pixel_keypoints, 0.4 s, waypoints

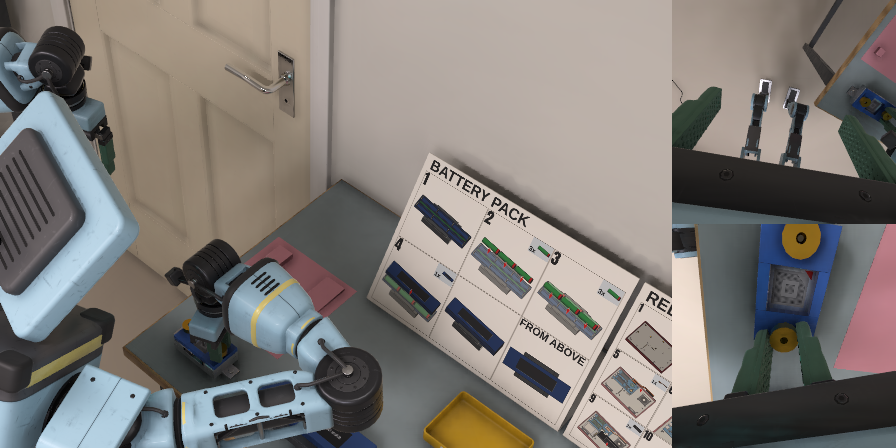R -197 210 1903, -2 68 73, 35 -68 64, 24. L -427 -112 1853, -2 68 73, 91 32 -27, 110. Base. Camera 2437, 2 -68 -73

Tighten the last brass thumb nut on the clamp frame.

R380619500378702498390666502 L231315500
